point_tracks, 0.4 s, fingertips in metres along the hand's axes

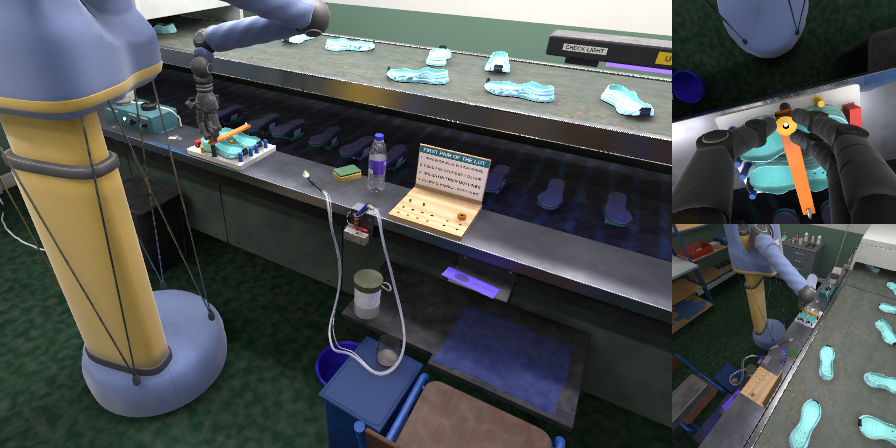R -496 -354 1796, -1 83 55, -66 -43 62, 16, tips 0 -20 177, 15 18 178, -15 19 177. Base. Camera 1562, 1 -83 -55
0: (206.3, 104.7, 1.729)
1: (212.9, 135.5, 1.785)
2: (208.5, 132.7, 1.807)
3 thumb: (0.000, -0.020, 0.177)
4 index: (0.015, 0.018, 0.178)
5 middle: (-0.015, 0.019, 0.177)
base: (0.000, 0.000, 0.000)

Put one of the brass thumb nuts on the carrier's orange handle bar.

0: (206.1, 104.7, 1.729)
1: (210.5, 135.2, 1.787)
2: (210.6, 133.1, 1.804)
3 thumb: (0.000, -0.013, 0.174)
4 index: (0.015, 0.013, 0.176)
5 middle: (-0.015, 0.015, 0.177)
